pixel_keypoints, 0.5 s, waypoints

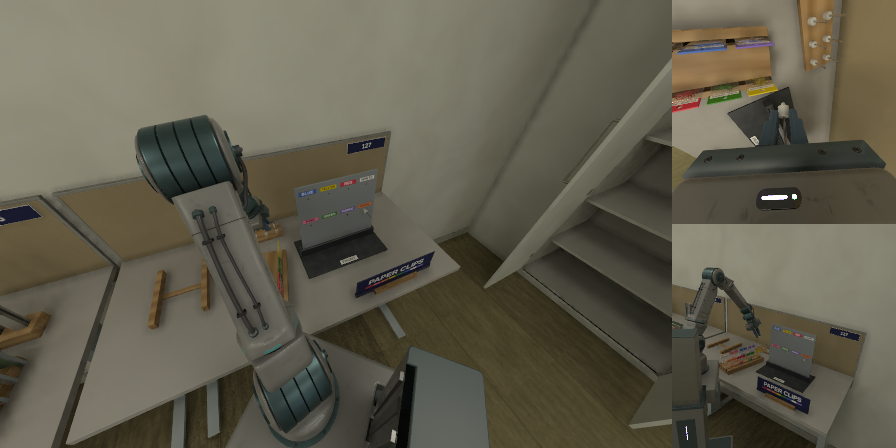R -254 6 825, 17 40 90, -25 -87 43, 14. Base. Head -69 43. Camera 787, 0 -73 -68

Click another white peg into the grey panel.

R471465456473497463476489458 B500500500 E501500
